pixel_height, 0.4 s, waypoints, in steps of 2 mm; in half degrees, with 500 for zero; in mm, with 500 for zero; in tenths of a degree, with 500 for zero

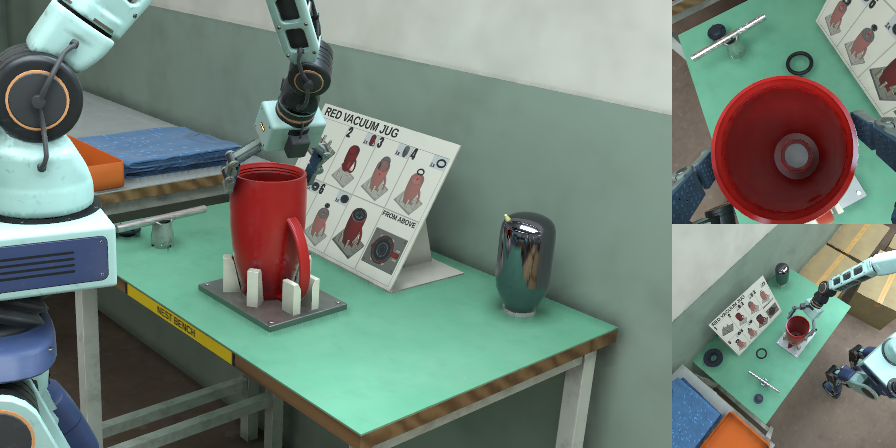R -96 460 1566, -25 82 52, 90 -1 44, 138. Base. Camera 1391, 1 32 95, 100 -5 0

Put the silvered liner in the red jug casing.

R271172476499501500501 B500500500
